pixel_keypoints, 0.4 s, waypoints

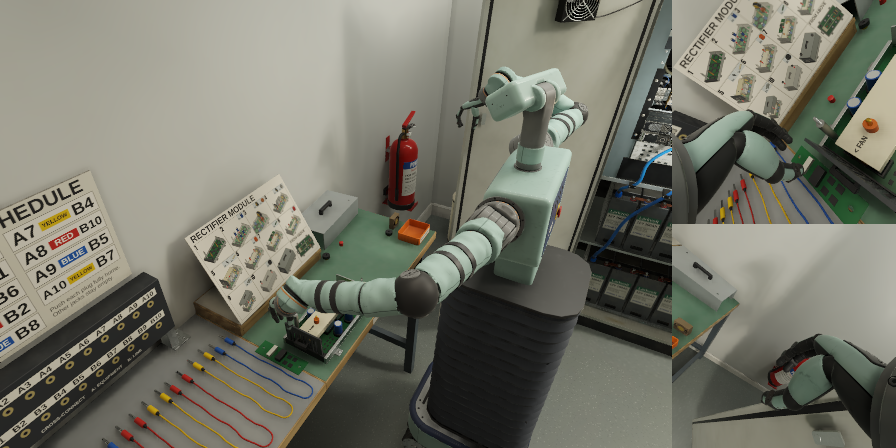R 486 -365 1593, 4 82 57, -74 -36 57, 39, tips 13 14 105, 20 64 106, 5 65 105. L -140 263 1153, 5 82 57, 69 39 -61, 29, tips 12 -19 105, 20 -60 105, 6 -60 106. Base. Camera 995, -4 -82 -57

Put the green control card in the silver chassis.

R634304500t500500500m500499500 L438631528451683528435670524t500501500i500499500m500500500 B500500500
